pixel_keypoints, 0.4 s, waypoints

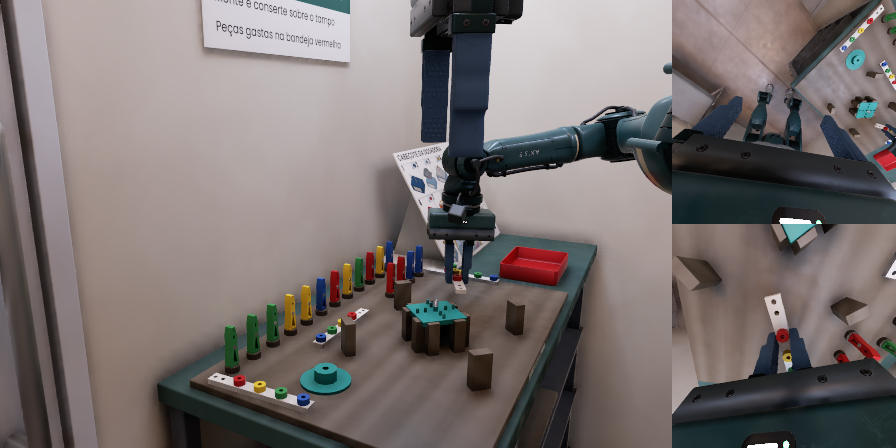R 218 94 956, -1 97 24, -100 -3 8, 17. L 83 -68 393, 1 97 23, 1 -23 97, 110. Base. Camera 387, -1 -97 -23

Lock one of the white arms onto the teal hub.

R592466426594571431583571425 L617119500 B500500500
